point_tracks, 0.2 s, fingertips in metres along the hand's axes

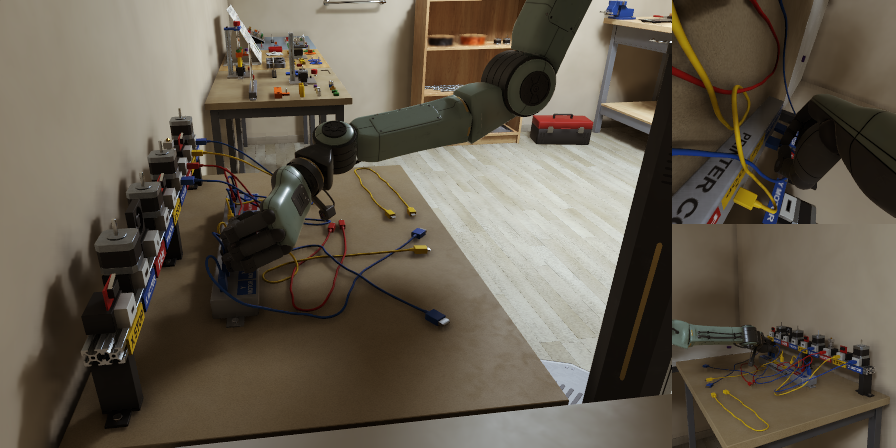R -167 48 764, -89 45 -4, 26 44 -86, 0, tips 21 45 128, 25 64 131, 8 53 86, -13 49 77. Base. Camera 434, -1 -90 -43
0: (293.2, 218.5, 0.769)
1: (218.1, 252.7, 0.773)
2: (219.1, 259.6, 0.756)
3 thumb: (0.021, 0.045, 0.128)
4 index: (0.025, 0.064, 0.131)
5 middle: (0.008, 0.053, 0.086)
6 ring: (-0.013, 0.049, 0.077)
base: (0.000, 0.000, 0.000)

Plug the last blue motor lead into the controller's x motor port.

0: (293.7, 219.7, 0.770)
1: (219.0, 254.4, 0.774)
2: (220.0, 261.3, 0.757)
3 thumb: (0.022, 0.046, 0.128)
4 index: (0.025, 0.064, 0.130)
5 middle: (0.008, 0.053, 0.087)
